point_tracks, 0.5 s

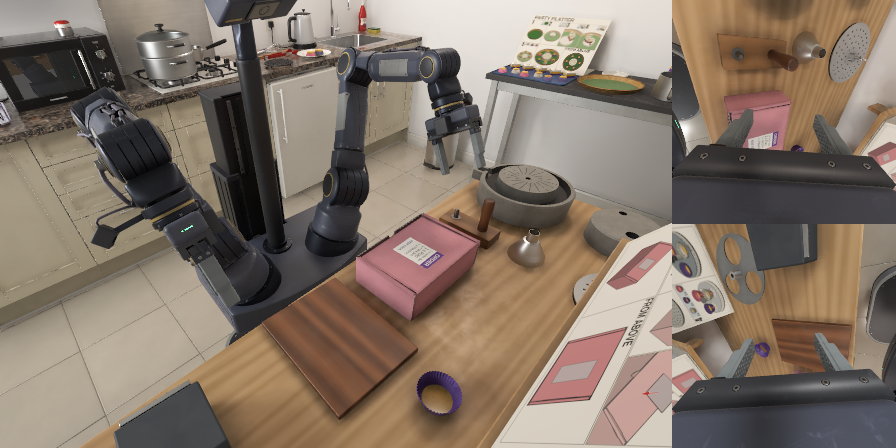R -164 98 521, 44 87 24, -46 -1 89, 80. L 284 -131 806, 27 96 12, 59 -6 -81, 80. Base. Camera 586, -3 -80 -60
0: (177.3, 218.4, 0.493)
1: (229.0, 296.6, 0.477)
2: (216.5, 284.7, 0.565)
10: (448.9, 111.9, 0.791)
11: (481.5, 160.4, 0.766)
12: (442.4, 168.9, 0.847)
base: (0.000, 0.000, 0.000)

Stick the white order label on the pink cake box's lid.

0: (179.1, 218.5, 0.494)
1: (230.3, 296.7, 0.478)
2: (217.6, 284.7, 0.566)
10: (449.0, 111.9, 0.791)
11: (481.5, 160.5, 0.766)
12: (442.5, 169.0, 0.847)
